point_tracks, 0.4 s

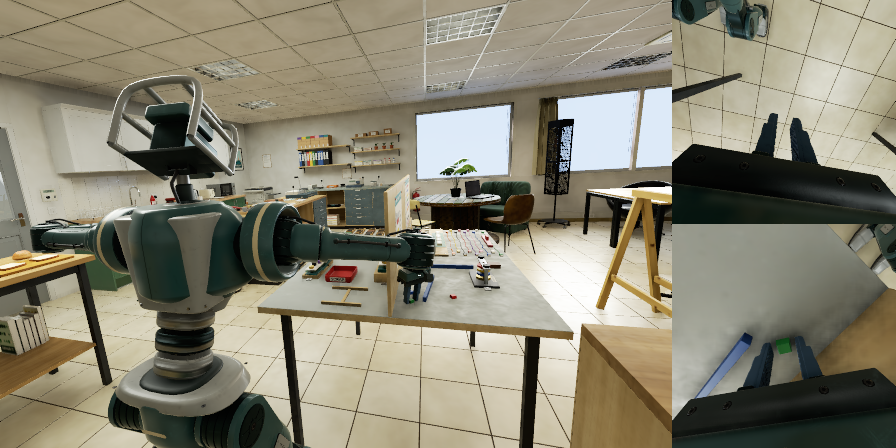R 269 267 1066, -3 94 35, -88 14 -46, 32. L -614 216 1128, 7 98 19, -96 1 27, 19. Base. Camera 492, -7 -98 -19
0: (414.0, 267.8, 1.024)
1: (415.5, 295.6, 1.078)
2: (404.4, 299.3, 1.054)
10: (167.5, 249.4, 1.105)
11: (168.9, 279.7, 1.133)
12: (177.2, 280.1, 1.123)
base: (0.000, 0.000, 0.000)

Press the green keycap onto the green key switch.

0: (414.0, 268.1, 1.024)
1: (412.1, 297.1, 1.071)
2: (407.9, 298.5, 1.061)
